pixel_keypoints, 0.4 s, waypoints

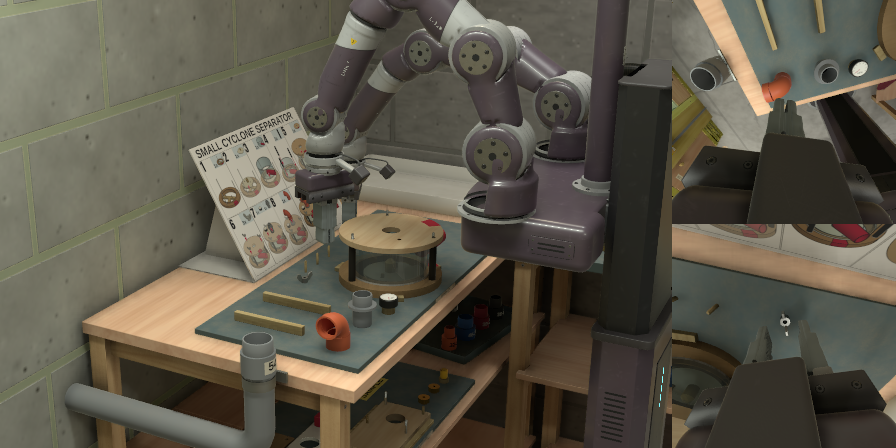R 31 -1 2428, -1 94 34, 10 -34 94, 36. L -20 19 1906, 0 94 34, 84 -19 52, 2. Base. Camera 876, 0 -94 -34

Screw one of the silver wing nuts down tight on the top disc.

R513423501 L488419500494513501482517499 B500500500
